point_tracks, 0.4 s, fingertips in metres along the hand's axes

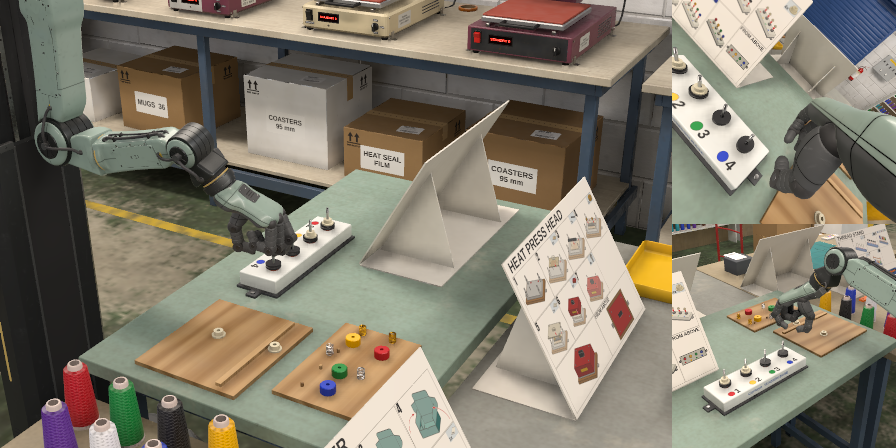R -143 63 1932, 2 90 44, 97 9 -23, 14, tips 22 33 129, 23 80 131, 8 52 89, -13 49 80. Base. Camera 988, -2 -90 -43
0: (258.6, 199.5, 1.879)
1: (253.9, 254.2, 1.936)
2: (270.3, 255.9, 1.928)
3 thumb: (0.022, 0.033, 0.129)
4 index: (0.023, 0.080, 0.131)
5 middle: (0.008, 0.052, 0.089)
6 ring: (-0.013, 0.049, 0.080)
base: (0.000, 0.000, 0.000)

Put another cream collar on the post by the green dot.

0: (233.3, 227.2, 1.812)
1: (228.8, 283.3, 1.868)
2: (245.7, 285.2, 1.860)
4 index: (0.023, 0.079, 0.131)
6 ring: (-0.013, 0.049, 0.079)
